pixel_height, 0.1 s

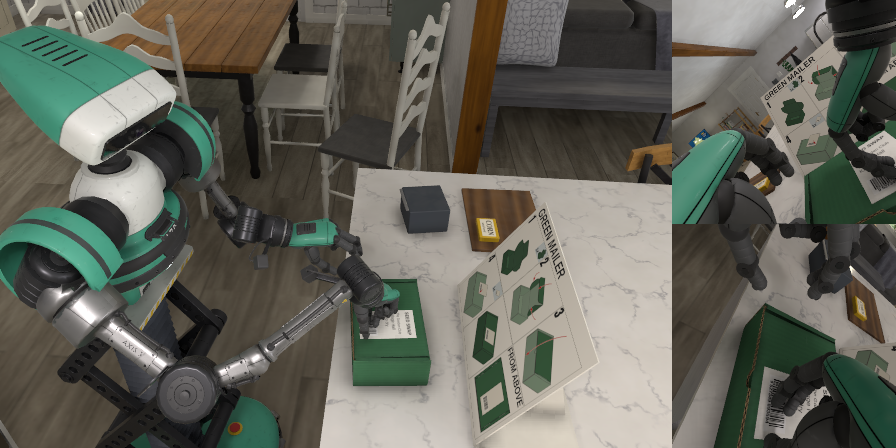R 65 864 767, 2 99 -13, 35 12 93, 24, tips 15 27 125, 24 66 125, 6 66 126, -10 41 66, -22 39 60. L 16 800 882, 55 83 4, -83 55 -4, 40, tips 15 -19 124, 24 -74 125, 6 -74 125, -10 -40 66, -22 -39 60. Base. Camera 961, 0 62 79, 100 0 0

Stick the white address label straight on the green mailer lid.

R369326093500500500501t500499500i500500500m500500500r500500500l500501500 L344263161t500500500i500500500m500500500r500500499l500500500 B500500500
